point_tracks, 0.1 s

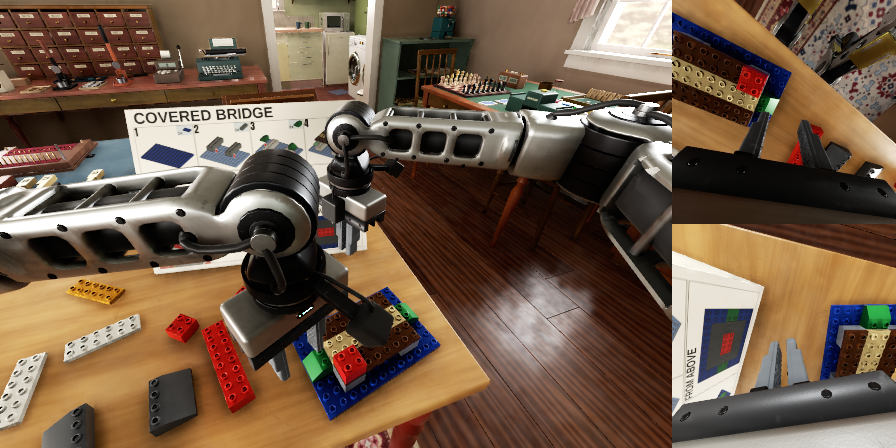R 21 37 499, 0 79 61, 68 45 -58, 9. L -43 150 322, 0 79 61, -73 41 -54, 38. Base. Camera 407, 0 -79 -62
0: (348.6, 185.6, 0.426)
1: (340.9, 239.9, 0.508)
2: (352.3, 247.8, 0.491)
10: (287.0, 284.4, 0.249)
11: (276.5, 369.6, 0.307)
12: (317.1, 336.2, 0.338)
base: (0.000, 0.000, 0.000)

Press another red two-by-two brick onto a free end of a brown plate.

0: (347.5, 185.8, 0.426)
1: (339.9, 240.0, 0.507)
2: (351.4, 248.1, 0.490)
10: (281.2, 284.9, 0.249)
11: (271.8, 370.1, 0.306)
12: (312.9, 336.6, 0.338)
